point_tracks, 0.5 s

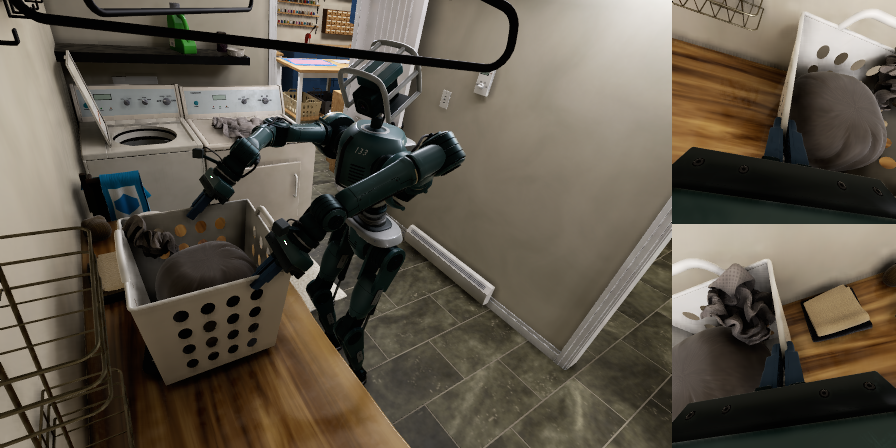R -373 -28 917, -66 75 0, -50 -44 75, 5. L -167 120 739, -72 68 9, -48 -59 65, 5. Camera 1717, 11 -84 -54
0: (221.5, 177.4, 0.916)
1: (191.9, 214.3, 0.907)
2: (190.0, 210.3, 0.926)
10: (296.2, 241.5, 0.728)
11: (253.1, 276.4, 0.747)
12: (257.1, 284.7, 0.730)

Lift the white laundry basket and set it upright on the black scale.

0: (221.7, 177.1, 0.916)
1: (193.7, 217.2, 0.893)
2: (188.8, 207.0, 0.940)
10: (296.3, 241.1, 0.728)
11: (250.1, 269.8, 0.759)
12: (260.4, 291.1, 0.717)
